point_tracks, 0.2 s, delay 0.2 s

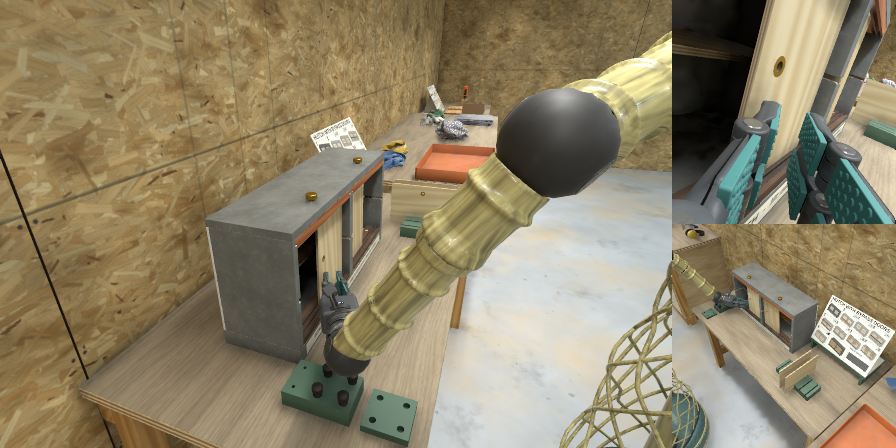R -7 144 907, -12 -40 91, 99 -7 10, 18. Base. Camera 632, -1 -91 -42
0: (338.7, 313.9, 0.798)
1: (324.4, 283.7, 0.905)
2: (340.0, 282.3, 0.909)
base: (0.000, 0.000, 0.000)

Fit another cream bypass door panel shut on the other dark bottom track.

0: (353.3, 290.0, 0.876)
1: (336.5, 264.8, 0.981)
2: (350.8, 263.4, 0.987)
